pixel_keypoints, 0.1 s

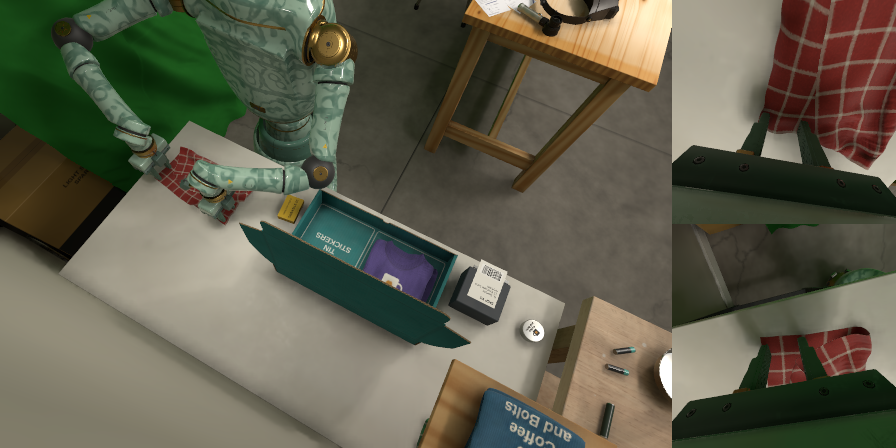R -552 -169 1219, -3 39 92, 48 -80 35, 38. L -335 -38 1170, -1 39 92, 47 -81 35, 40. Base. Camera 1864, 2 -39 -92

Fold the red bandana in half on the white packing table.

R312388503 L380454503396470503385493503
